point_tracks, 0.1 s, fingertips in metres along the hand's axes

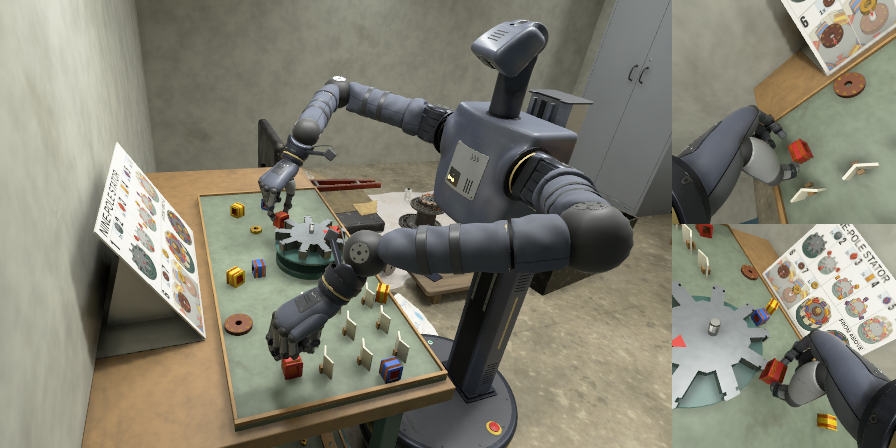R -148 -26 1111, -8 87 48, -65 32 -69, 16, tips 15 25 124, 15 66 125, 7 45 63, -10 43 56, -22 42 50. L -73 218 740, -9 87 49, 93 -10 34, 26, tips 15 -18 124, 15 -75 125, 6 -44 74, -10 -41 66, -21 -39 60. Base. Camera 628, 9 -87 -48
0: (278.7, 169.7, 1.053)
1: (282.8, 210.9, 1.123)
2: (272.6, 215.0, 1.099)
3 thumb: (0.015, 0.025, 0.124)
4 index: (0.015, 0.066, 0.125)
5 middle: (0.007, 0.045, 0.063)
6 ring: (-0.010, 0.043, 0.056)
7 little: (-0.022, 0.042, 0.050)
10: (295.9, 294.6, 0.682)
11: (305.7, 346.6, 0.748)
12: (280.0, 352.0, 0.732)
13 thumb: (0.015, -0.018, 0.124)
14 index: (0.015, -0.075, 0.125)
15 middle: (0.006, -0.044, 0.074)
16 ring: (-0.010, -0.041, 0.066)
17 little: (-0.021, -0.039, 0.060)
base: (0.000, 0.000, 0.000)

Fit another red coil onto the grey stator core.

0: (278.7, 169.8, 1.053)
1: (280.7, 211.9, 1.118)
2: (275.0, 214.3, 1.104)
3 thumb: (0.017, 0.045, 0.119)
4 index: (0.018, 0.047, 0.119)
5 middle: (0.007, 0.044, 0.063)
7 little: (-0.021, 0.042, 0.050)
10: (296.1, 295.6, 0.682)
11: (305.9, 347.6, 0.749)
12: (280.0, 352.9, 0.733)
13 thumb: (0.014, -0.019, 0.124)
15 middle: (0.006, -0.043, 0.073)
17 little: (-0.021, -0.039, 0.059)
